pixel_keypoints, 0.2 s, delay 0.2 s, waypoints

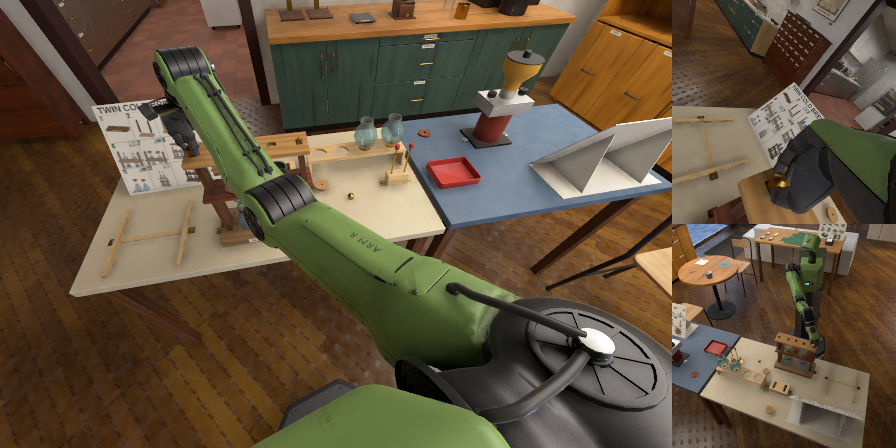R -342 -182 614, -3 59 81, -76 -54 36, 14, tips 15 32 125, 24 61 126, 6 60 125, -10 42 57. Base. Head -25 52. Camera 685, 0 -61 -79

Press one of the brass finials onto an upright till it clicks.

R332316514359391516354386508t502517495i498490497m500494497r499501499 B500500500 E501500
